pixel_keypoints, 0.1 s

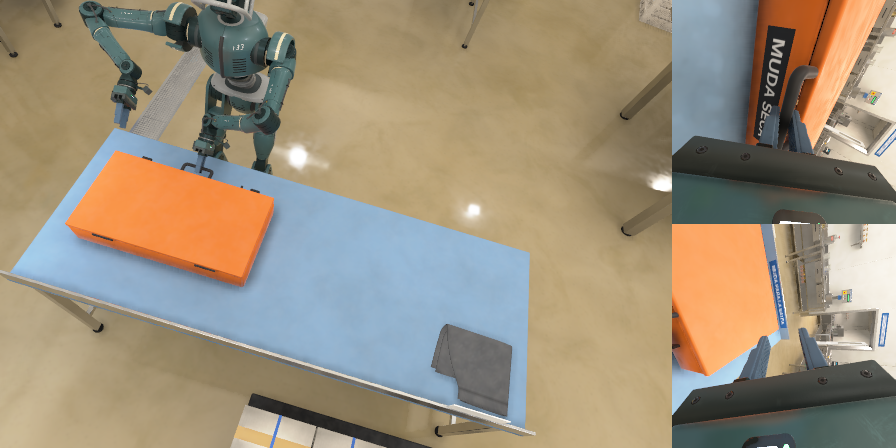R -802 -377 1550, -13 98 -13, 10 -12 -99, 41. L -579 -227 1756, -29 95 9, -3 9 -100, 14. Base. Camera 1599, 14 -48 -87

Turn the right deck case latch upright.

R291302500 L370377501362418505364418498 B500500500
